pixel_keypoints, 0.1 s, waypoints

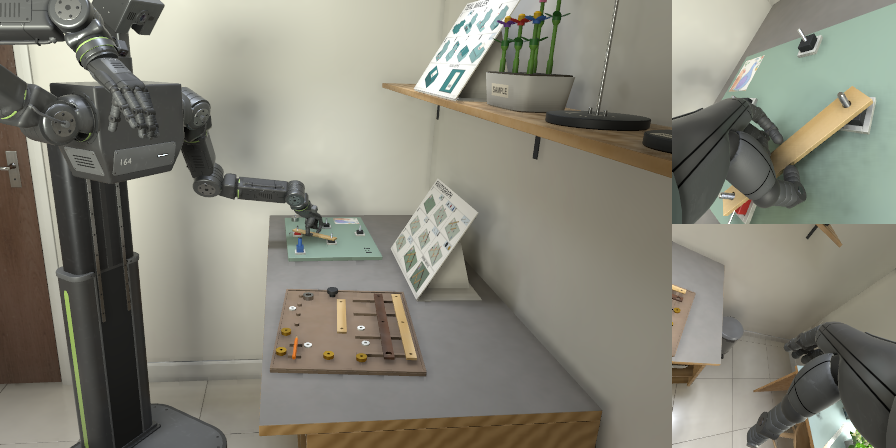R -344 -161 896, -3 95 30, 87 18 -47, 81, tips 13 -10 103, 18 89 104, 3 90 105, -11 90 102, -24 88 86. L -80 42 1941, -1 96 28, -54 24 -81, 17, tips 14 -19 91, 14 -60 92, 5 -37 54, -8 -36 47, -19 -35 43. Base. Camera 657, 3 -95 -30

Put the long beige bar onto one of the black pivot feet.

R291247500277353500318362500 L477468500474518497481513502t500501500i499499500m500500505r500500500l501502502 B500500500
